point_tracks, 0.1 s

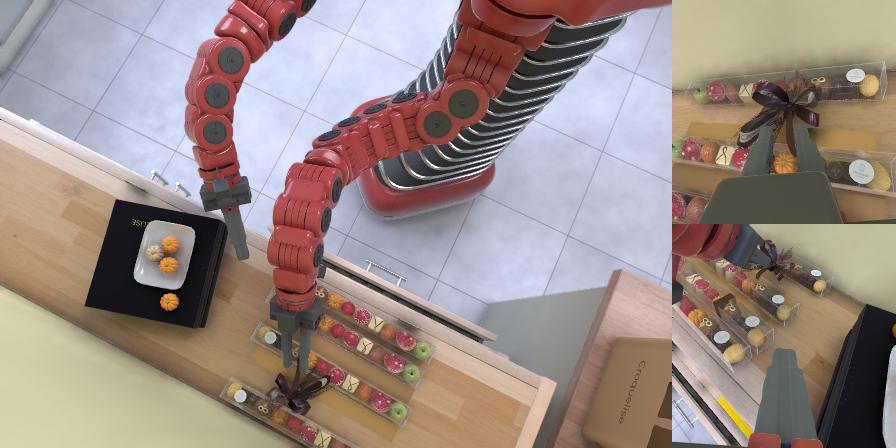R -172 53 930, 17 90 41, -98 20 -5, 0. L -73 250 912, -4 89 45, -94 -18 29, 20. Camera 1029, 1 -20 -98
0: (224.9, 191.4, 0.881)
1: (246.9, 250.4, 0.930)
2: (236.2, 252.7, 0.930)
10: (294.9, 307.3, 0.858)
11: (284.8, 358.6, 0.918)
12: (305.1, 364.4, 0.907)

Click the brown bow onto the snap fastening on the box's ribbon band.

0: (225.1, 191.7, 0.881)
1: (247.1, 250.8, 0.931)
2: (236.4, 253.0, 0.930)
10: (293.9, 305.5, 0.862)
11: (284.3, 357.1, 0.921)
12: (304.4, 362.9, 0.909)
